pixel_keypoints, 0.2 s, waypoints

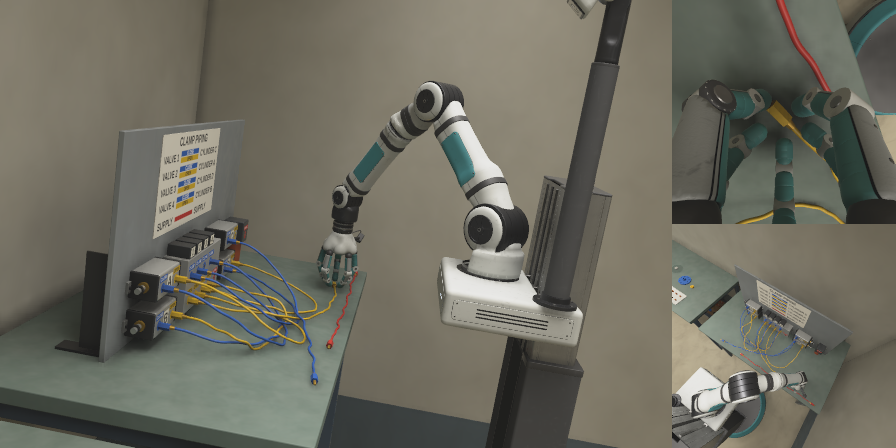R -3 165 2051, -14 96 24, -3 24 -97, 39, tips 0 -32 147, 24 -7 146, 15 20 147, -15 21 147, -24 -8 147. Base. Camera 565, 15 -97 -19

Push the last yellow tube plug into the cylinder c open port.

R504523499498576501498587497t500498500i500500500m500500500r501499500l500500500 B500500500
